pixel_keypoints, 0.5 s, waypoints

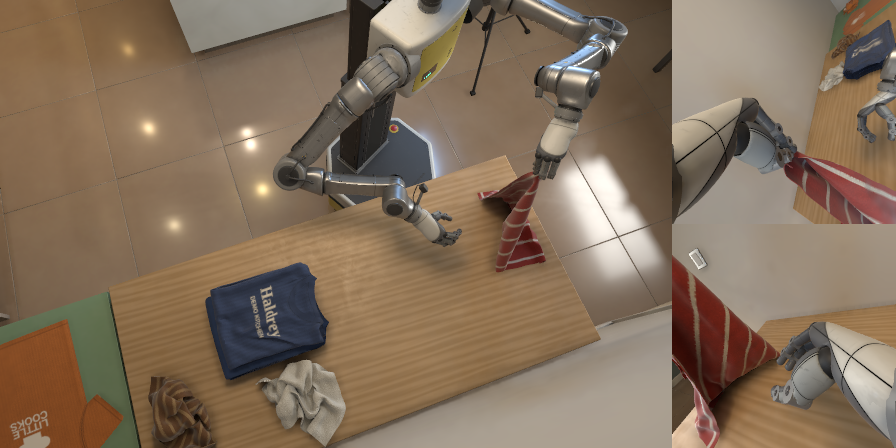R 378 5 1596, 73 -7 68, 37 88 -31, 34, tips 15 26 134, 25 76 135, 6 76 135, -11 76 131. L 538 -138 1297, 11 62 78, 52 -71 48, 0, tips 18 -45 133, 27 -51 135, 5 -54 136, -11 -52 132. Base. Camera 2459, 0 -33 -94

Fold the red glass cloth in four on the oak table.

R593505500612492499618510501t500500500 L712369499703417499701424499t501484493i495511495m501507496r500499500 B500500500
